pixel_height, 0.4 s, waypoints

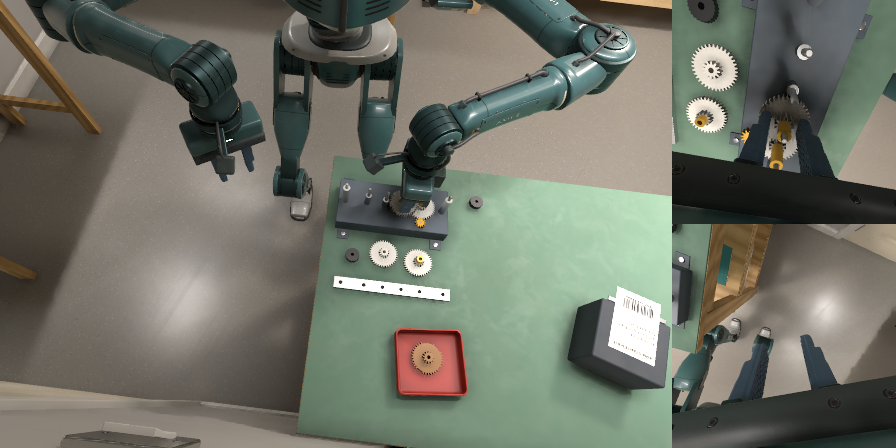R -146 574 365, 0 100 -1, -89 -1 -45, 37. L 167 666 363, 0 100 -1, 11 1 99, 29. Base. Camera 735, 4 91 42, 100 -5 0

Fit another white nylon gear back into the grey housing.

R235168161 L406195080 B500500500
